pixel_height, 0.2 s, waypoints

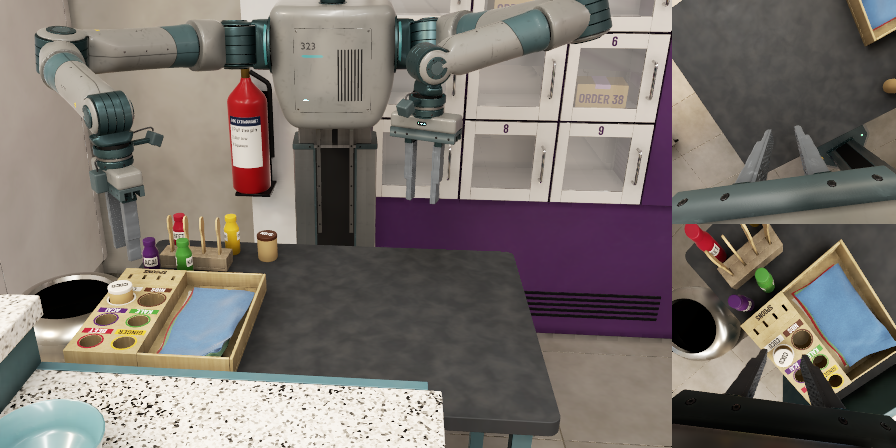R -398 590 1203, 0 100 -1, 60 0 -80, 58. L 168 531 1311, -1 100 -1, -90 0 44, 38. Base. Camera 731, 0 41 91, 100 1 0

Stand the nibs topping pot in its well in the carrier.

R146236148500514500500 L421194199 B500500500
